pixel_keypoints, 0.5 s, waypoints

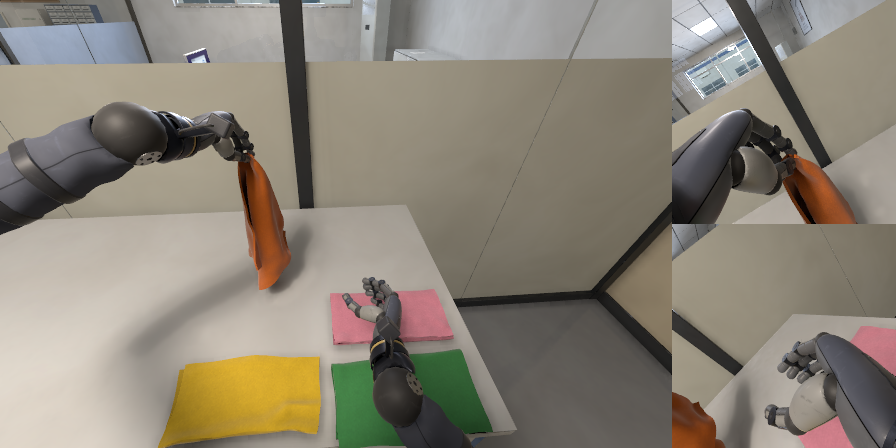R 48 144 585, -62 -27 74, 77 -39 50, 42, tips 15 18 125, 21 75 125, 4 75 126, -12 76 121, -27 78 109. L -182 -133 539, 23 37 90, -5 93 -37, 0, tips 18 -45 122, 24 -58 126, 4 -54 124, -12 -50 122, -28 -52 110. Base. Head 0 38. Camera 1434, 0 -79 -62

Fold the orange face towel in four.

R565641499511608503530588497t500500500i500500500m500500500r500500500l500500500 L368332500t501477488i495520491m500505497r500499500l500499500 E500501
